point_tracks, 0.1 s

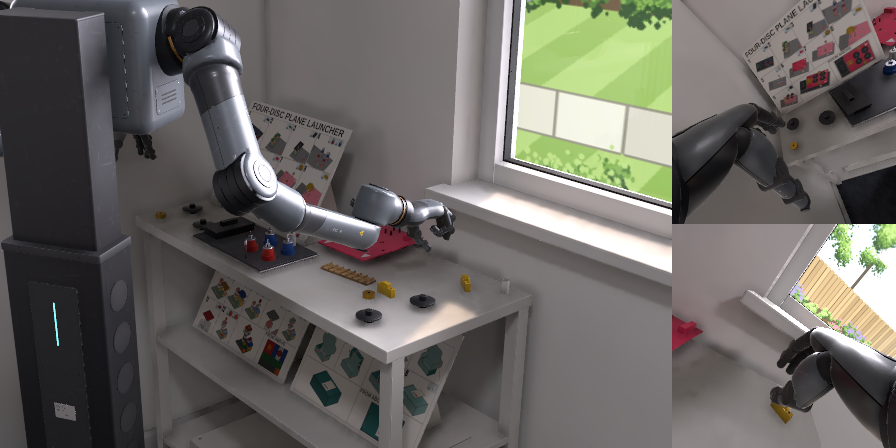R 213 32 2093, 36 73 58, 75 -60 29, 30, tips 16 23 123, 26 70 125, 6 70 124, -13 40 67. L -497 -158 2341, 0 94 34, -63 26 -73, 96, tips 17 13 122, 29 -106 123, 6 -107 125, -18 -107 121. Base. Camera 849, 0 -94 -34
0: (416.5, 196.5, 2.023)
1: (425.2, 244.8, 2.086)
2: (441.9, 230.9, 2.101)
3: (0.016, 0.023, 0.123)
4: (0.026, 0.070, 0.125)
5: (0.006, 0.070, 0.124)
6: (-0.013, 0.040, 0.067)
10: (126.2, 109.0, 2.300)
11: (110.3, 162.8, 2.299)
12: (148.2, 152.7, 2.383)
13: (0.017, 0.013, 0.122)
14: (0.029, -0.106, 0.123)
15: (0.006, -0.107, 0.125)
16: (-0.018, -0.107, 0.121)
base: (0.000, 0.000, 0.000)

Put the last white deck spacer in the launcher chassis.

0: (431.6, 202.7, 2.002)
1: (440.8, 248.2, 2.074)
2: (460.6, 235.9, 2.076)
4: (0.025, 0.070, 0.125)
10: (126.3, 109.0, 2.301)
11: (110.5, 162.8, 2.299)
12: (148.3, 152.8, 2.383)
